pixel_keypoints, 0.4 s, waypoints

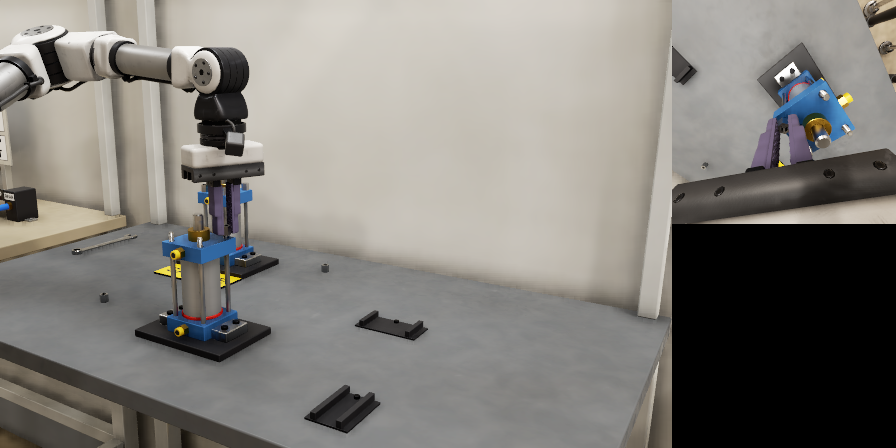R -164 2 1024, 0 97 25, -83 14 -54, 12. Base. Camera 430, 0 -97 -25

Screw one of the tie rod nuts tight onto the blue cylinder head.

R386381502396500494382500510 B500500500
